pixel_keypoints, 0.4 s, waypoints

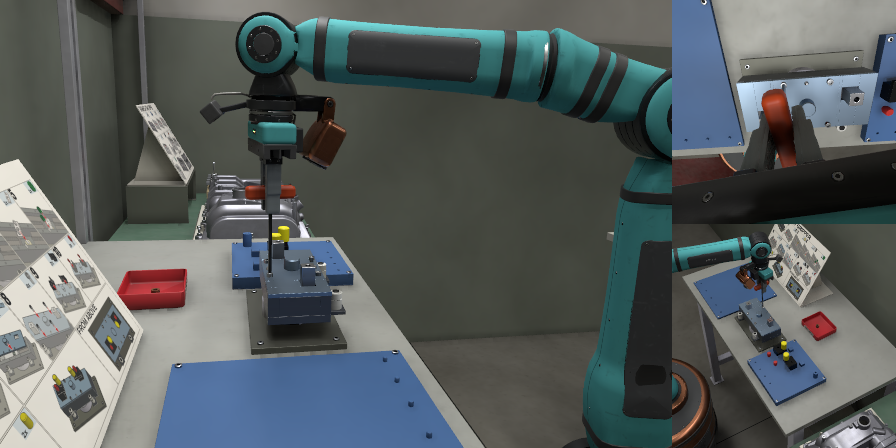R -98 -31 798, -3 97 24, -34 -23 91, 17. Camera 1241, 3 -97 -23

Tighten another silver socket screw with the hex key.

R434341499436464509432460489
